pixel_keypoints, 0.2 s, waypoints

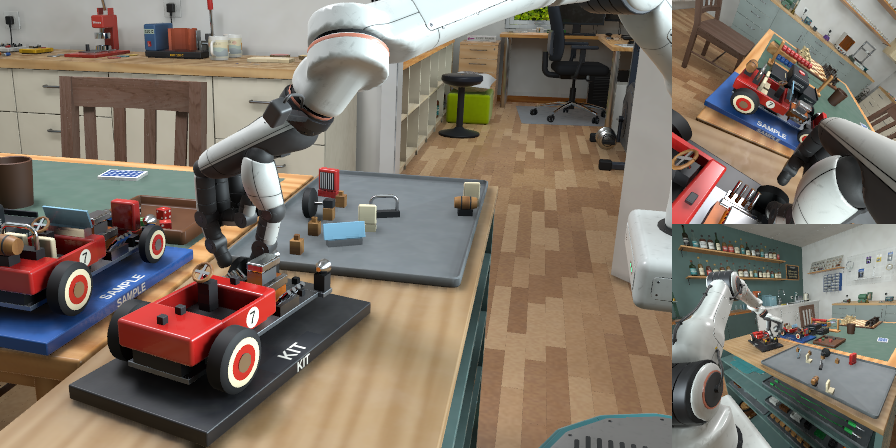R -119 40 916, -2 95 31, -86 -17 47, 12, tips 21 43 176, 22 91 178, 9 61 99, -14 58 91, -31 57 81. Base. Camera 1137, 1 -95 -30

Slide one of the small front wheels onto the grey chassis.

R401392496415539495391531497t500499500i500500500m500500503r500500502l501500502
